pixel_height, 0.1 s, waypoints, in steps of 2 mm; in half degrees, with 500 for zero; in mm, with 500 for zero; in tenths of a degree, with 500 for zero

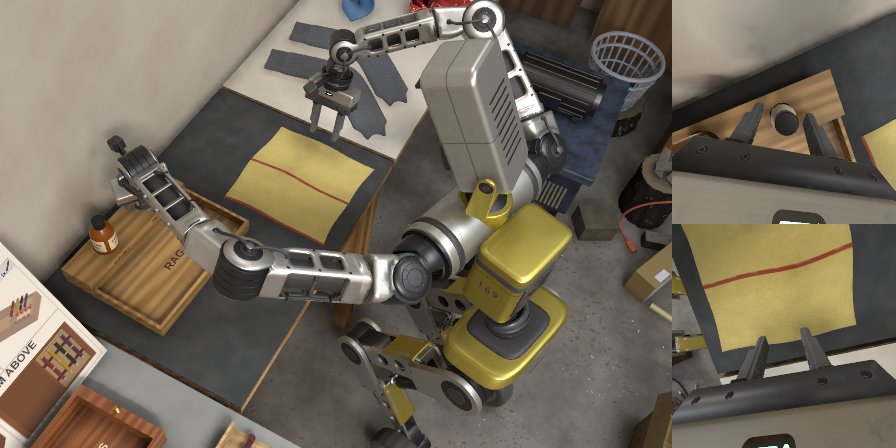R 49 1166 1086, -14 96 -26, -88 0 48, 45. L -327 1166 873, -17 92 35, 90 0 44, 57. Base. Camera 2052, 5 82 58, 100 -6 0

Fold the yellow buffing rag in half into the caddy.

R323133437500500500500 L144199452 B499500500
